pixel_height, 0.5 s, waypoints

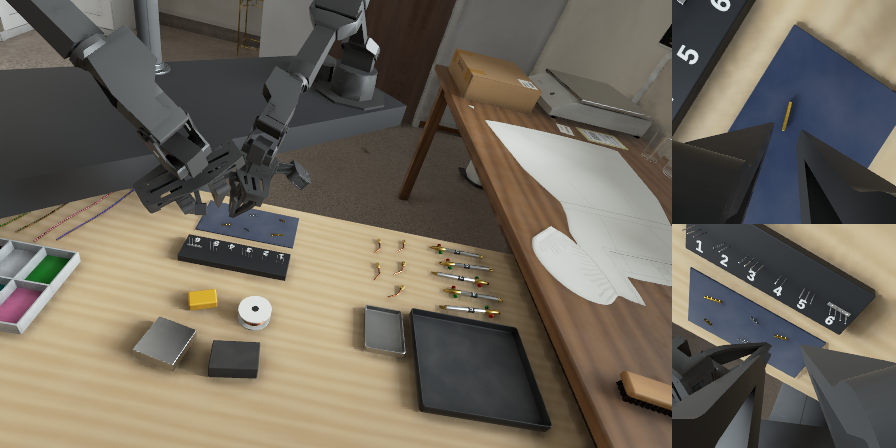R -124 418 509, 14 89 43, -76 38 -53, 22. L -99 515 621, -26 96 -7, -25 0 97, 15. Camera 558, 13 63 77, 98 -21 0

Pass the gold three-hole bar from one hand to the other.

L233220016501500500500
